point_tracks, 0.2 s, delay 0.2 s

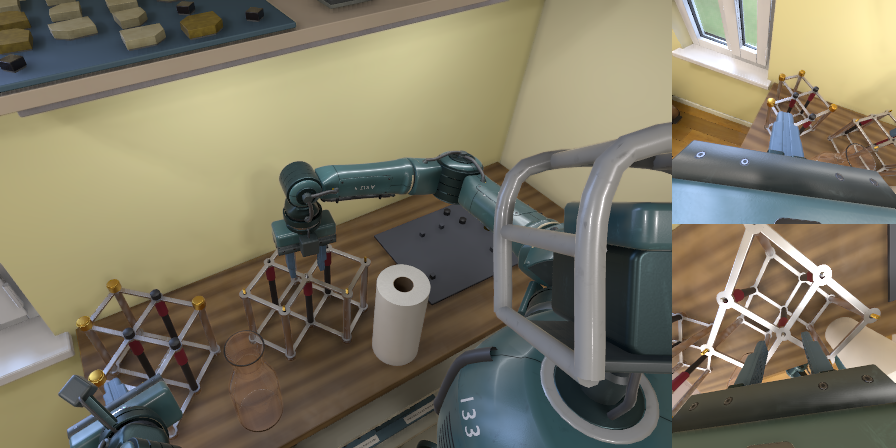R -58 85 937, 1 73 68, 95 -22 23, 48. L -294 221 628, -54 -11 84, 78 -44 44, 0. Base. Camera 906, -1 -73 -69
0: (302.4, 221.7, 0.855)
1: (289.1, 270.2, 0.929)
2: (322.0, 261.8, 0.945)
10: (129.6, 431.9, 0.528)
11: (121.4, 384.4, 0.632)
12: (106.6, 393.4, 0.624)
base: (0.000, 0.000, 0.000)

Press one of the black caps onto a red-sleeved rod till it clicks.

0: (308.9, 213.4, 0.857)
1: (298.8, 261.2, 0.933)
2: (324.3, 254.8, 0.945)
